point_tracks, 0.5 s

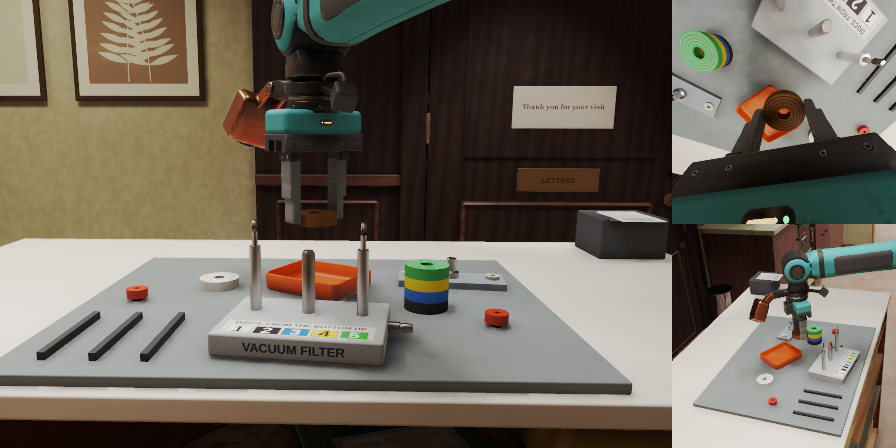R -26 -16 672, 0 99 16, -79 10 -60, 53. Base. Camera 231, 0 -99 -17
0: (313.5, 110.3, 0.652)
1: (337.3, 207.7, 0.694)
2: (288.8, 212.7, 0.650)
base: (0.000, 0.000, 0.000)

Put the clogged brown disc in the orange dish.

0: (318.3, 141.8, 0.733)
1: (336.7, 227.6, 0.772)
2: (299.7, 232.6, 0.734)
